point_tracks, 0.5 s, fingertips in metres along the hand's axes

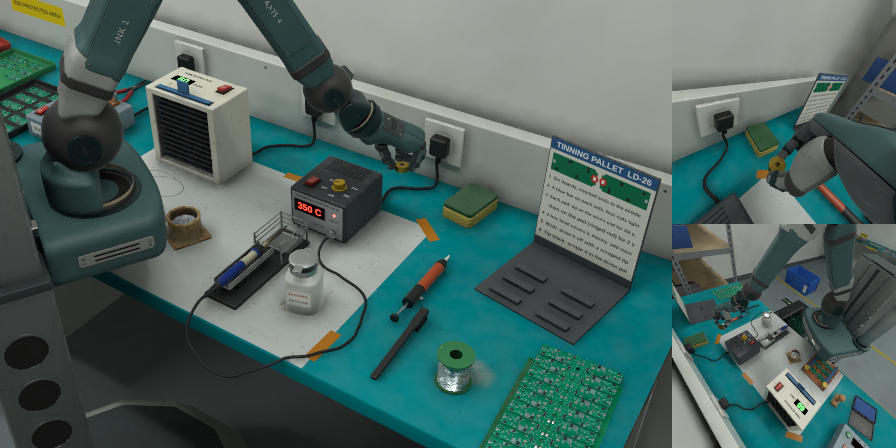R 116 -104 1449, 7 52 85, 98 11 -15, 10, tips 15 29 124, 16 63 125, 7 44 63. Base. Camera 917, 0 -80 -60
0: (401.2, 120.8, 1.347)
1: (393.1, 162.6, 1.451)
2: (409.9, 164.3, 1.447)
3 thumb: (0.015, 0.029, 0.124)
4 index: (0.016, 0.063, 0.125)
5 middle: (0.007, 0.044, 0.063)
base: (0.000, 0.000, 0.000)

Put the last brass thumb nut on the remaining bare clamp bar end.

0: (344.0, 91.5, 1.401)
1: (336.6, 134.5, 1.504)
2: (347.6, 134.3, 1.504)
3 thumb: (0.016, 0.036, 0.122)
4 index: (0.017, 0.056, 0.123)
5 middle: (0.006, 0.044, 0.063)
